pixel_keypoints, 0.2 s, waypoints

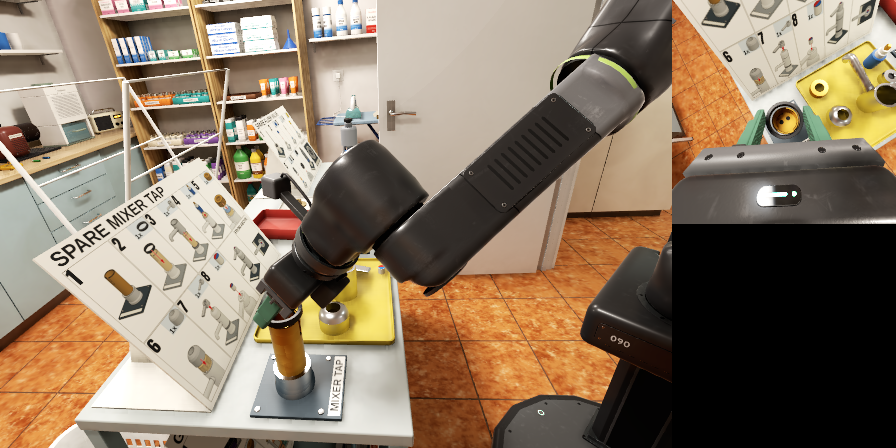R -75 105 451, -46 59 66, 53 -42 74, 54. Camera 1308, -8 -89 -45

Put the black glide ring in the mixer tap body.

R481546504427639512458597495
